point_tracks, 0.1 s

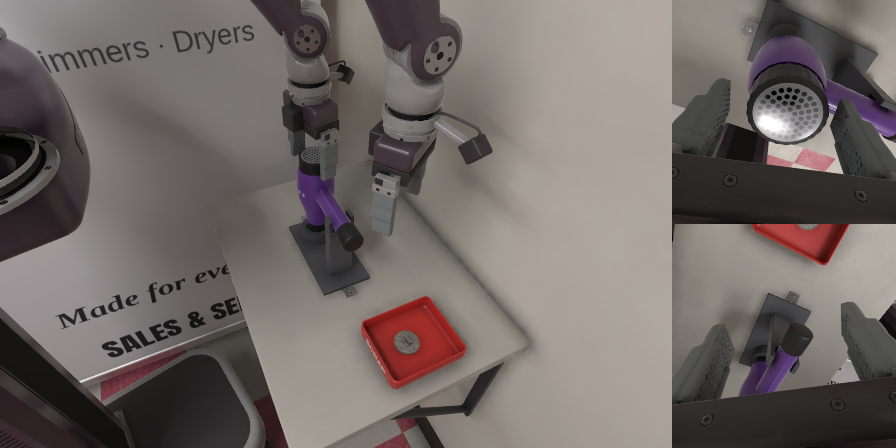R 89 -29 568, 0 71 70, -50 60 -62, 90. L -43 -118 723, 0 71 70, 61 56 -56, 85. Base. Camera 631, 0 -71 -70
0: (407.6, 129.6, 0.484)
1: (411.5, 182.5, 0.602)
2: (380.1, 226.5, 0.534)
10: (308.9, 96.9, 0.639)
11: (329.0, 172.3, 0.693)
12: (295.7, 145.6, 0.752)
base: (0.000, 0.000, 0.000)

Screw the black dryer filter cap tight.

0: (407.7, 129.8, 0.484)
1: (411.6, 182.6, 0.602)
2: (380.2, 226.6, 0.534)
10: (309.5, 95.6, 0.637)
11: (329.4, 171.3, 0.692)
12: (296.2, 144.5, 0.750)
